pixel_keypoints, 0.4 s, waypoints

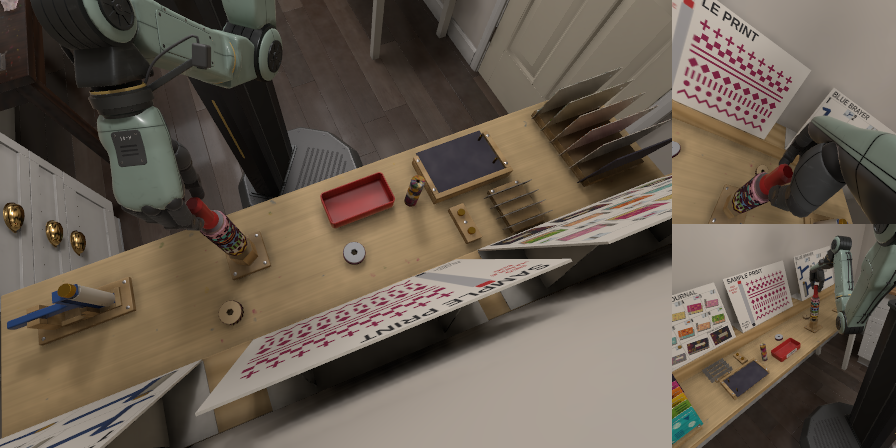R -217 -26 515, 4 36 93, 9 93 -37, 17, tips 19 30 149, 21 79 151, 8 53 85, -13 49 76. Base. Camera 740, -4 -36 -93

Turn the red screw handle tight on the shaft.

R317414500360464495359484505t482510500i517490500m500500500r500500500
